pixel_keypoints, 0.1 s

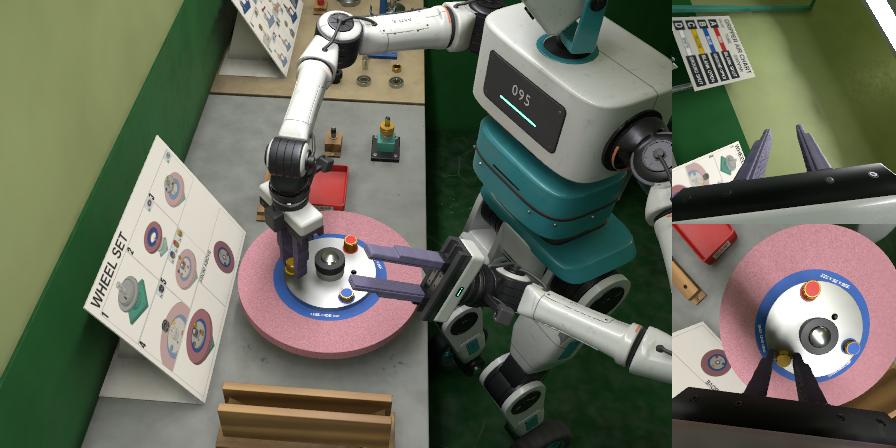R -80 73 1296, -1 70 72, 61 57 -55, 34. L 43 62 975, -88 -16 -45, 38 -80 -47, 45. Base. Camera 1102, 1 -70 -71

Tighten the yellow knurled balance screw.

R455490500453553492461561508 L598580500 B500500500
